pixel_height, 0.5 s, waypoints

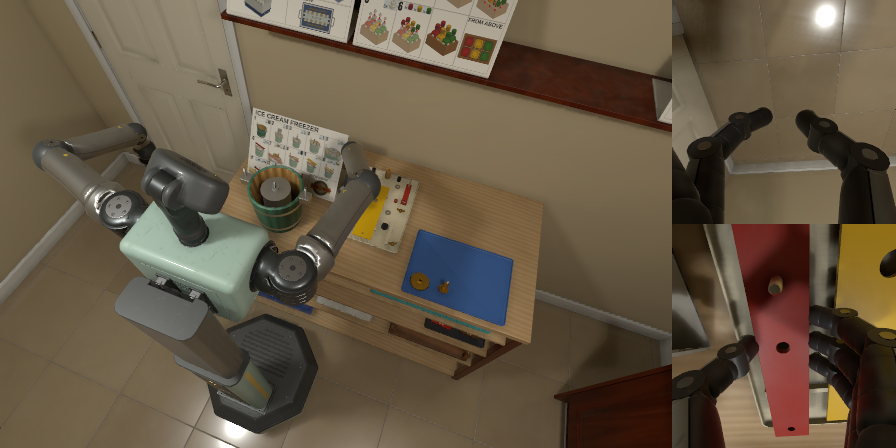R 111 1287 923, 1 100 0, 93 -1 -37, 39, tips 0 -30 145, 23 27 146, 0 27 147, -23 27 146. L -679 1275 965, -1 100 1, -50 0 -87, 19, tips 0 19 145, 23 -102 129, 0 -17 147, -23 -103 129. Base. Camera 1327, 2 85 53, 100 -3 0

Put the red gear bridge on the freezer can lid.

R346198131500544499486t500515496i500491498m500489498r500491498 L166186052500500500499t500500500i500500501m500500500r500499499 B500501500
